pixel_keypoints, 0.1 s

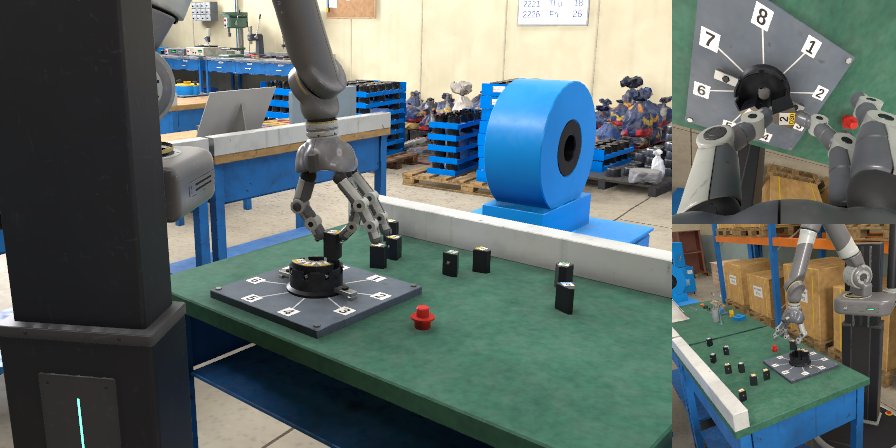R -7 10 1390, 9 97 23, 93 0 -36, 27, tips 0 -26 175, 30 95 177, 0 24 177, -30 94 176. Base. Camera 512, -1 -96 -26

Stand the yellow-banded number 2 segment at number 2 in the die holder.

R489415500487509498503509502t500511497i500500500m500484494r500500500 B500500500
